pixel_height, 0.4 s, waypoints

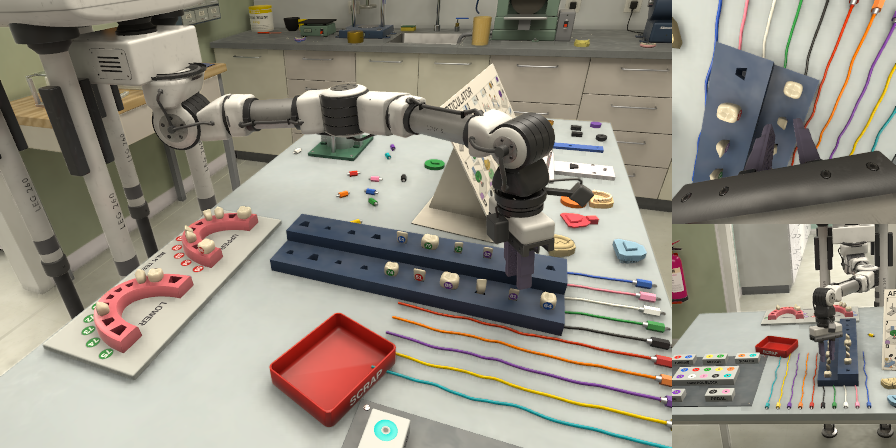R 269 454 574, 13 99 -4, 14 -6 -99, 27. Base. Camera 531, -3 52 86, 100 5 0

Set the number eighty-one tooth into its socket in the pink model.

R517274077507561498500 B500500500
